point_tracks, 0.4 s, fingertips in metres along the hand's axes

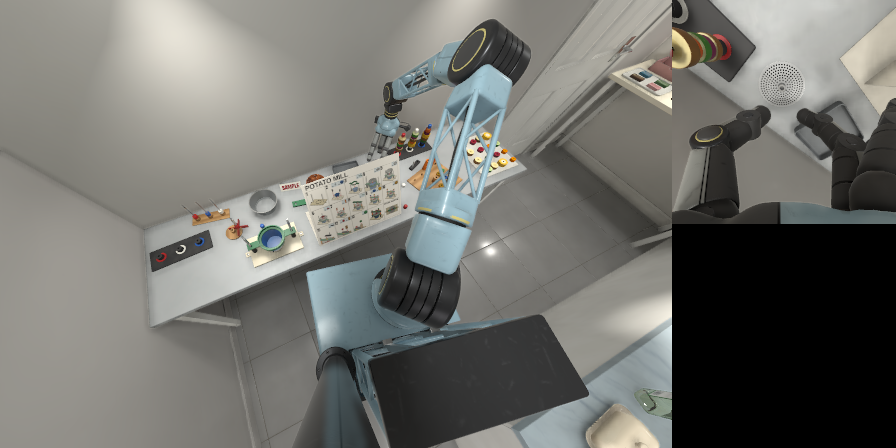R 238 -396 1142, -1 47 88, -42 80 -43, 34, tips 0 -30 176, 30 124 158, 0 27 178, -30 123 159. Base. Camera 984, 0 -45 -89
0: (386.8, 125.1, 1.037)
1: (383.4, 141.9, 1.154)
2: (380.0, 148.7, 1.131)
3 thumb: (0.000, -0.030, 0.176)
4 index: (0.030, 0.124, 0.158)
5 middle: (0.000, 0.027, 0.178)
6 ring: (-0.030, 0.123, 0.159)
base: (0.000, 0.000, 0.000)

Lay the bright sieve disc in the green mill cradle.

0: (384.5, 137.7, 1.103)
1: (381.7, 152.4, 1.220)
2: (377.9, 158.9, 1.197)
3 thumb: (0.000, -0.029, 0.176)
4 index: (0.030, 0.125, 0.157)
5 middle: (0.000, 0.028, 0.178)
6 ring: (-0.030, 0.125, 0.157)
